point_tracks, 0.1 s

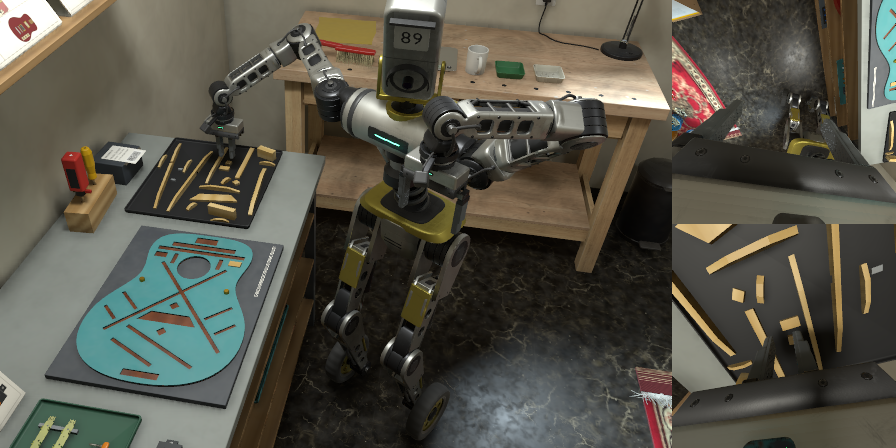R -345 -224 2010, -2 77 63, -96 -19 20, 26. L 179 -20 1222, -3 77 64, -76 -43 48, 110. Base. Camera 1181, 3 -77 -64
0: (222.4, 118.8, 1.934)
1: (232.6, 153.4, 2.005)
2: (219.2, 150.9, 2.014)
10: (436.3, 160.3, 1.145)
11: (400.8, 198.6, 1.253)
12: (457.2, 226.8, 1.190)
base: (0.000, 0.000, 0.000)

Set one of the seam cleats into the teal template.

0: (223.0, 117.2, 1.961)
1: (232.7, 151.3, 2.032)
2: (219.4, 148.7, 2.042)
10: (436.3, 160.4, 1.145)
11: (400.7, 198.7, 1.253)
12: (457.2, 226.9, 1.190)
